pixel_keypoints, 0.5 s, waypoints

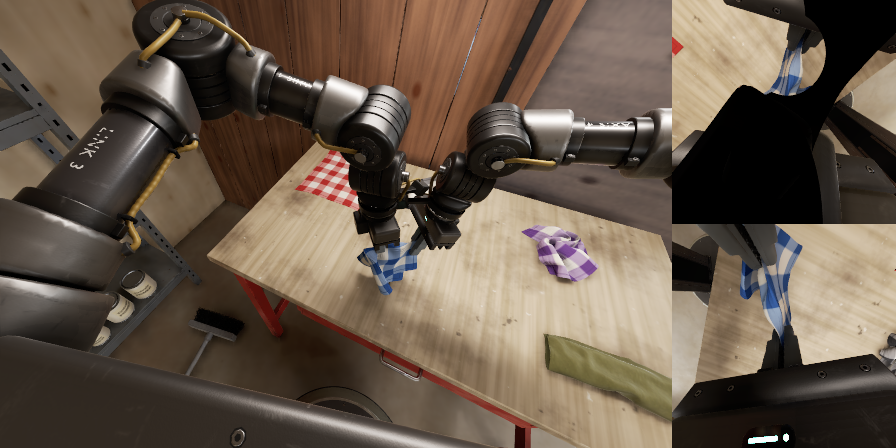R 179 56 585, -19 65 74, -17 -76 63, 4. L 94 47 553, 14 61 78, 17 76 -63, 2. Base. Camera 1445, 0 -64 -77

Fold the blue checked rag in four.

R598509451572563465571554459 L533495469535553475535544468 B500500500
